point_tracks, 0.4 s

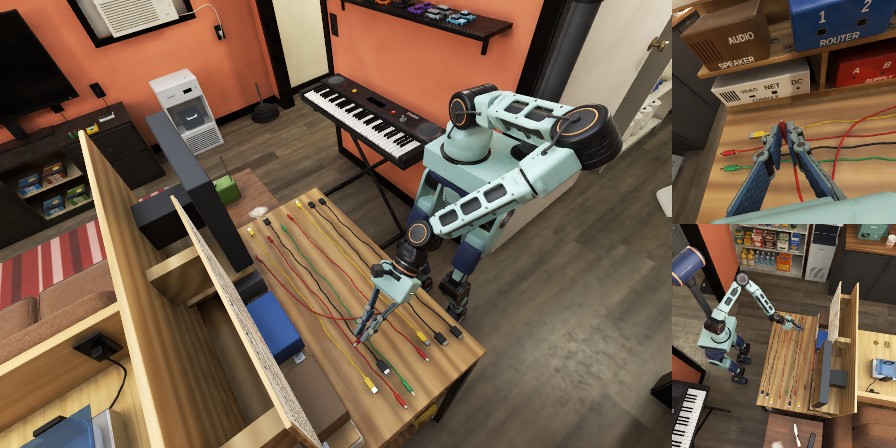R 70 267 810, -49 85 19, -67 -50 55, 11. Base. Camera 889, -11 -66 -74
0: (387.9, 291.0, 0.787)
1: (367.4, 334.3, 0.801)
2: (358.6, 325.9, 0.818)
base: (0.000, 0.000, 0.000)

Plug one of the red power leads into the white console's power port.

0: (363.8, 304.9, 0.793)
1: (337.9, 341.1, 0.821)
2: (333.9, 334.7, 0.833)
